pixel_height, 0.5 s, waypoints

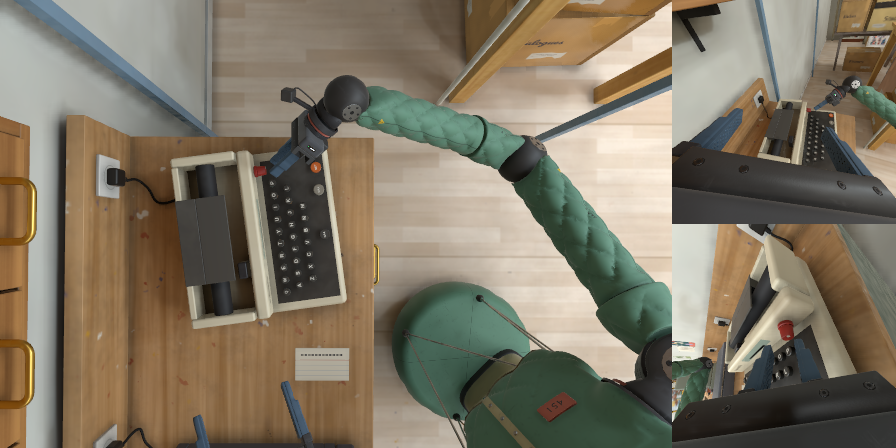R -119 941 137, -70 46 -55, -7 72 69, 30. L -119 603 -242, -38 41 83, 91 32 26, 110. Camera 1031, 1 100 1, 100 -1 0

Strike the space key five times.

R300192109538509493470 L244408429500500500500
